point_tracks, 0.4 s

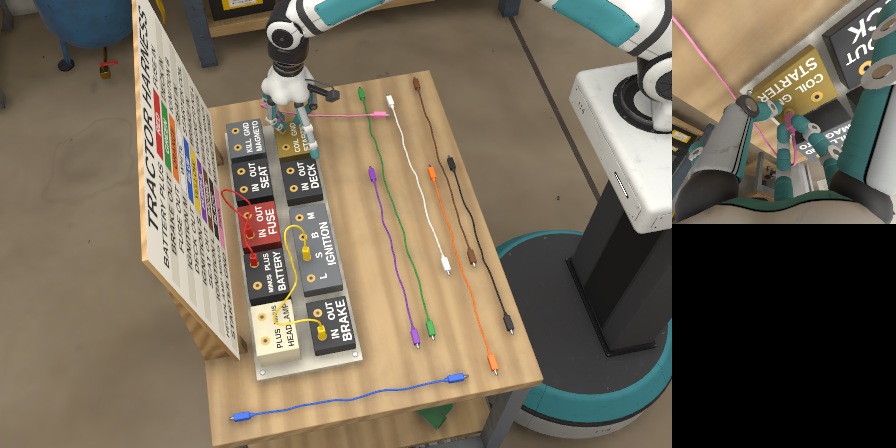R -100 -219 1467, -5 56 83, -98 13 -15, 19, tips 0 -17 146, 112 -37 129, 11 13 146, -11 14 146, -112 -36 130. Base. Camera 1171, -5 -55 -84
0: (287.3, 77.2, 1.368)
1: (296.7, 118.0, 1.470)
2: (278.5, 119.9, 1.464)
3: (0.000, -0.017, 0.146)
4: (0.112, -0.037, 0.129)
5: (0.011, 0.013, 0.146)
6: (-0.011, 0.014, 0.146)
7: (-0.112, -0.036, 0.130)
base: (0.000, 0.000, 0.000)

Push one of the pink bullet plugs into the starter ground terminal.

0: (288.2, 80.7, 1.376)
1: (294.5, 121.3, 1.477)
2: (283.6, 122.5, 1.474)
3: (0.000, -0.018, 0.146)
5: (-0.008, 0.013, 0.140)
6: (0.009, 0.006, 0.136)
7: (-0.113, -0.037, 0.130)
